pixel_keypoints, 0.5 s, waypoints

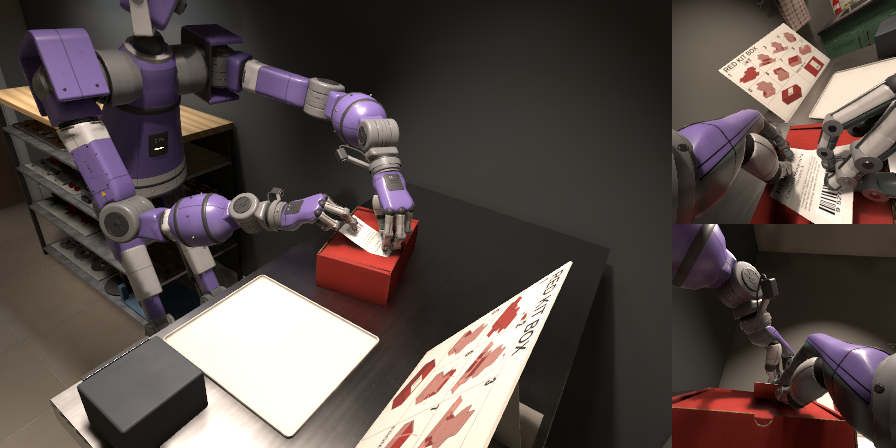R 30 2 895, 88 43 19, 40 -45 -80, 0, tips 13 38 124, 22 49 125, 6 57 125, -10 44 56. L 102 37 870, -1 93 38, -30 -36 88, 2, tips 14 -41 123, 24 -58 125, 6 -58 125, -10 -40 66. Base. Camera 558, 5 -86 -50

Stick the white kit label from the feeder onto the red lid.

R462462500509508511518493488t503485500i502516501m500509500r500498508 L552447505544524515552537496t506519504i500500500m500500500r500500500 B500500500
